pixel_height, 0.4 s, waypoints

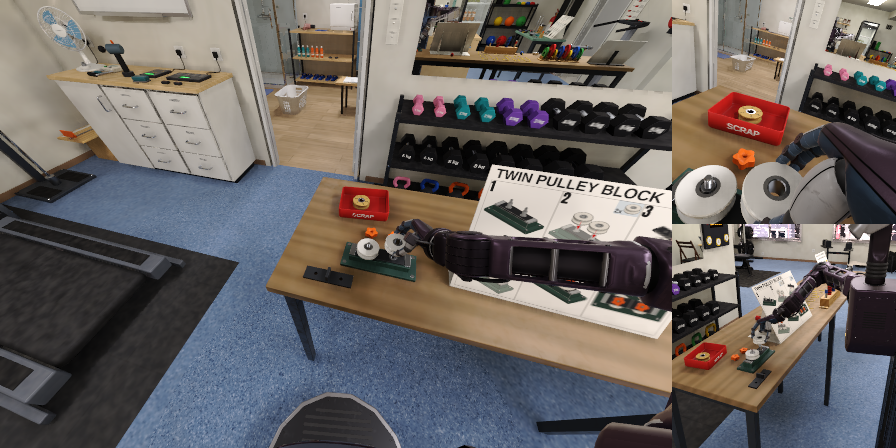R 153 433 344, -43 88 21, 29 -9 95, 47, tips 13 8 105, 20 69 105, 6 66 105, -8 36 47, -18 35 43. Base. Camera 525, 0 73 69, 100 0 0

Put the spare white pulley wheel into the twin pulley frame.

R397245082500500500485t501516499i500493499m499491498r500500500l500500500 B500500500
